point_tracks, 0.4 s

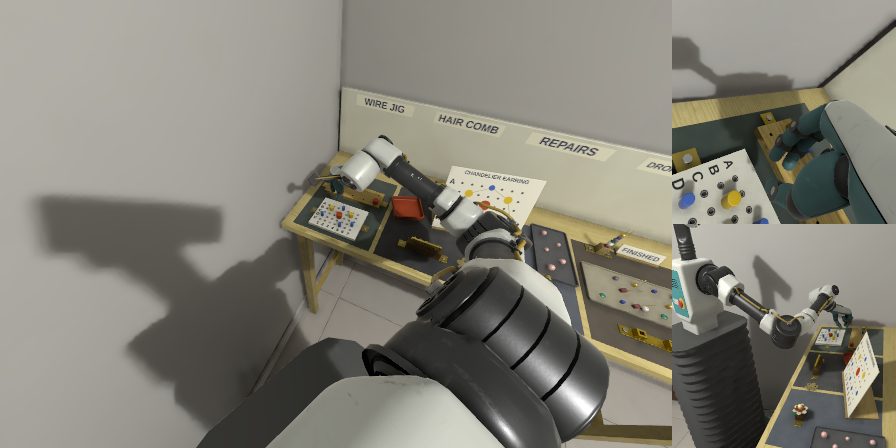R 3 -102 767, -6 52 85, -23 -84 50, 14, tips 15 32 124, 24 62 125, 6 62 125, -10 41 60, -22 40 55. Base. Head -40 49. Camera 1436, 2 -63 -77
0: (338.7, 163.9, 0.666)
1: (337.3, 195.4, 0.759)
2: (334.8, 187.2, 0.776)
3: (0.015, 0.032, 0.124)
4: (0.024, 0.062, 0.125)
5: (0.006, 0.062, 0.125)
6: (-0.010, 0.041, 0.060)
7: (-0.022, 0.040, 0.055)
base: (0.000, 0.000, 0.000)
head: (-0.701, 0.849)

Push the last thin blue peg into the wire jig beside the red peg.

0: (347.6, 150.3, 0.713)
1: (345.2, 181.7, 0.806)
2: (342.9, 174.1, 0.823)
5: (0.007, 0.062, 0.125)
6: (-0.009, 0.039, 0.064)
7: (-0.021, 0.039, 0.059)
